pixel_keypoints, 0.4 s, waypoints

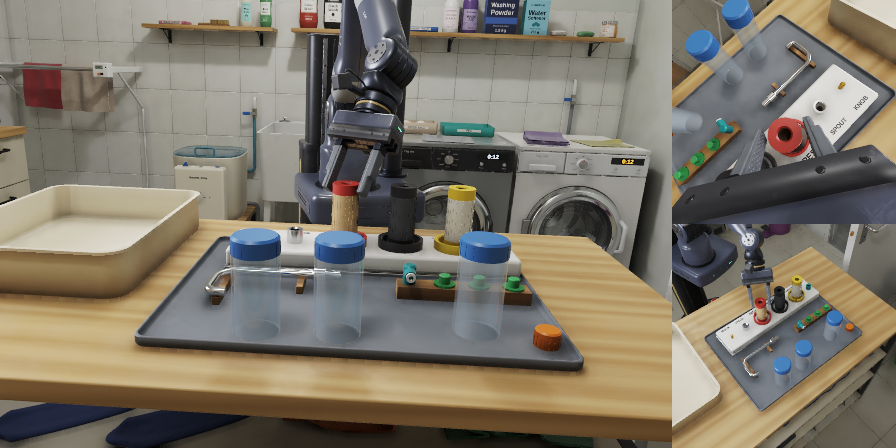R 16 -60 863, -34 91 -24, -84 -18 51, 53. Camera 318, 3 -96 -28

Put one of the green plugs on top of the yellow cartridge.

R554287441550399451514392452
